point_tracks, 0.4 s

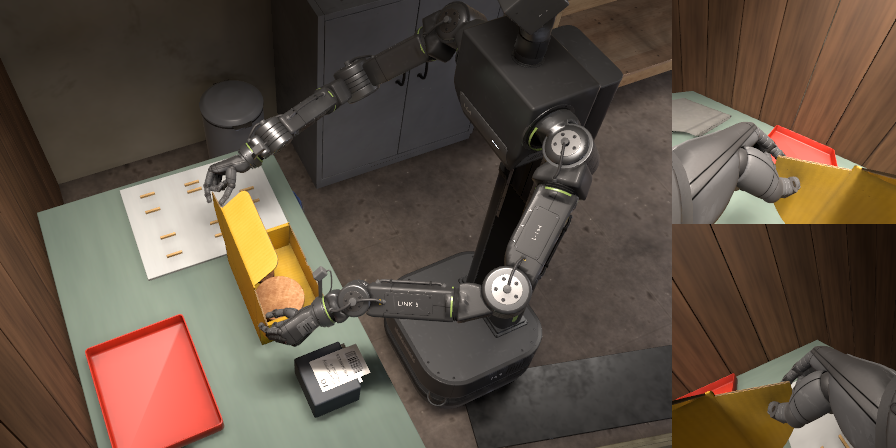R -281 -57 1681, -23 97 -4, -97 -22 13, 7, tips 13 25 104, 13 53 105, 6 36 62, -8 33 55, -17 33 50. L -145 202 1502, -76 -3 65, 48 -71 52, 6, tips 13 -25 105, 13 -51 105, 5 -36 62, -8 -34 56, -18 -32 50. Base. Camera 1547, 3 -58 -82
0: (226.6, 148.5, 1.686)
1: (220.0, 199.7, 1.679)
2: (209.0, 197.2, 1.683)
3: (0.013, 0.025, 0.104)
4: (0.013, 0.053, 0.105)
5: (0.006, 0.036, 0.062)
6: (-0.008, 0.033, 0.055)
7: (-0.017, 0.033, 0.050)
10: (307.9, 327.6, 1.424)
11: (268.7, 315.4, 1.509)
12: (262.2, 325.1, 1.496)
13: (0.013, -0.025, 0.105)
14: (0.013, -0.051, 0.105)
15: (0.005, -0.036, 0.062)
16: (-0.008, -0.034, 0.056)
17: (-0.018, -0.032, 0.050)
base: (0.000, 0.000, 0.000)

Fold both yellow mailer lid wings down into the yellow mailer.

0: (240.8, 150.1, 1.691)
1: (226.7, 199.4, 1.681)
2: (218.9, 196.7, 1.685)
3: (0.012, 0.031, 0.104)
4: (0.013, 0.046, 0.105)
10: (319.4, 318.9, 1.442)
11: (274.9, 311.4, 1.516)
12: (271.0, 319.2, 1.505)
13: (0.013, -0.033, 0.105)
14: (0.013, -0.049, 0.105)
base: (0.000, -0.001, 0.002)
